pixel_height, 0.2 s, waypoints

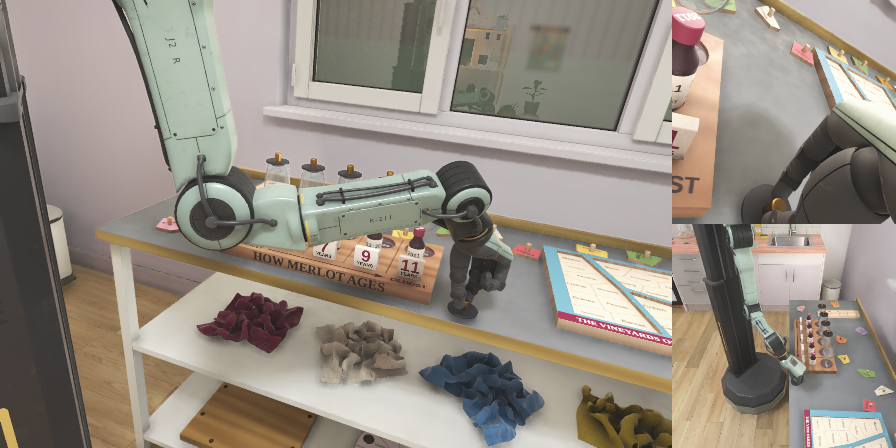R 276 401 673, 0 100 0, 76 0 65, 3, tips 19 38 149, 22 69 150, 8 52 88, -13 49 79. Base. Camera 436, 3 38 93, 100 -8 0

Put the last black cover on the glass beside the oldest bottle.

R466296036500500500497t501512496i502488496m500500496r500500497 B500500500
